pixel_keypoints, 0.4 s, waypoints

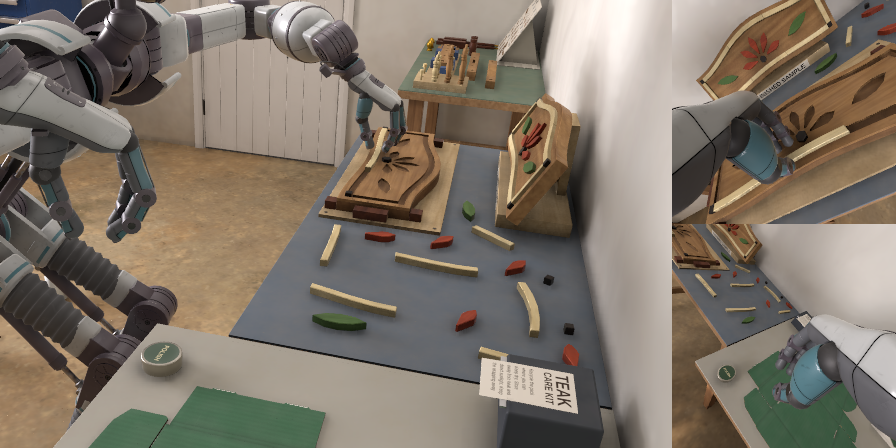R -260 -4 741, -6 89 44, 97 -4 23, 23, tips 21 36 153, 33 80 155, 9 80 154. L 102 -195 1648, -2 89 46, -98 -11 18, 19, tips 22 -38 153, 34 -77 155, 9 -77 155. Camera 609, 6 -90 -44

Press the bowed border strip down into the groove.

R249333500236495499282492501t500500500i500501500m500500500 L534309491524382488536384490t500500500i500500500m500500500
